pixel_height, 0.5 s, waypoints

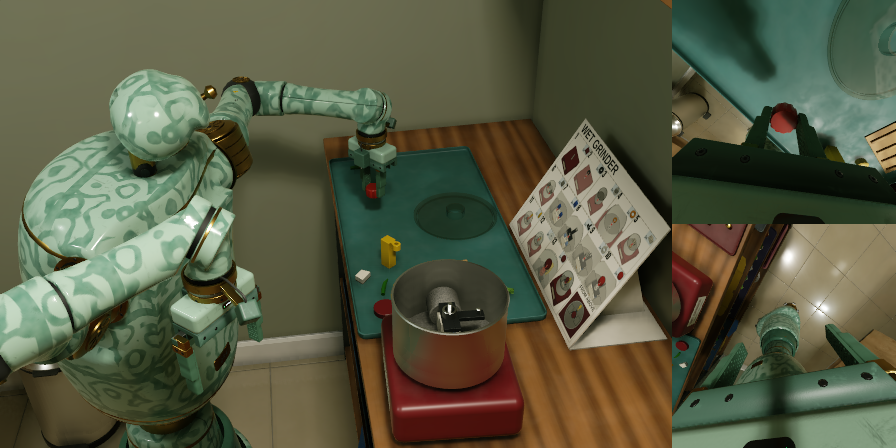R -194 763 800, 1 100 0, -60 0 -80, 110. L 30 998 1589, 0 100 0, 70 0 -72, 35. Base. Camera 1091, -3 57 82, 100 6 0

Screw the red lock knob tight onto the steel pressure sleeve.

R225356328 L392202169499503501491 B500500500
